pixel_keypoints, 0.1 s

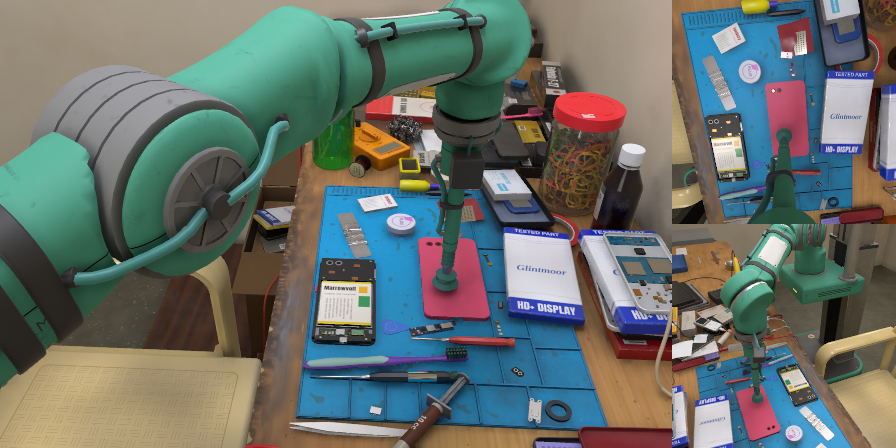R 136 73 801, 0 82 57, 100 -1 1, 0. Camera 1297, 0 -82 -57

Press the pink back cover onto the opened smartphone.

R616474506599593506614593506
